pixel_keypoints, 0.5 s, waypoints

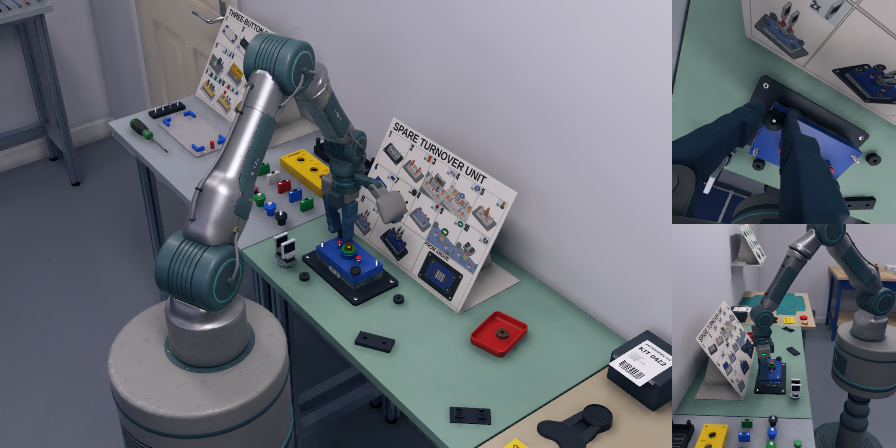R 25 23 2185, 2 81 58, 74 38 -56, 25. Base. Camera 2218, -2 -81 -58

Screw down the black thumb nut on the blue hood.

R504451499505511497505518501 B500500500
